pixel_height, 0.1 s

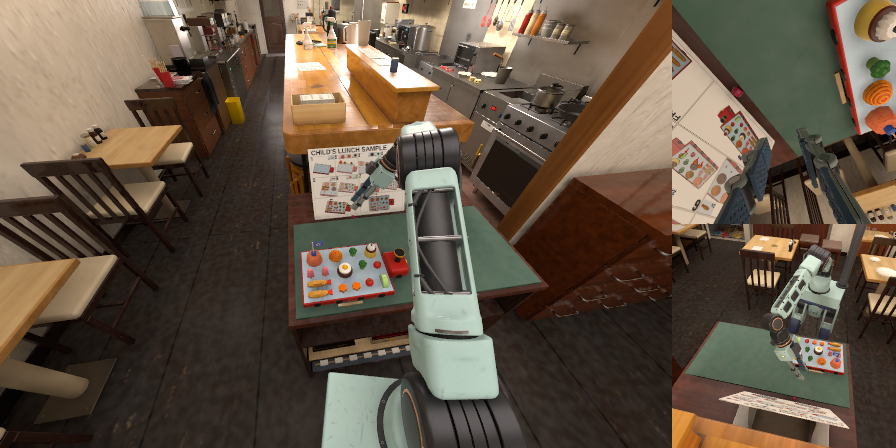R 77 551 665, -52 86 3, -7 -1 -100, 35. Base. Camera 707, 0 71 70, 100 0 0

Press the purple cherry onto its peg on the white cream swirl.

R354200143503531509500
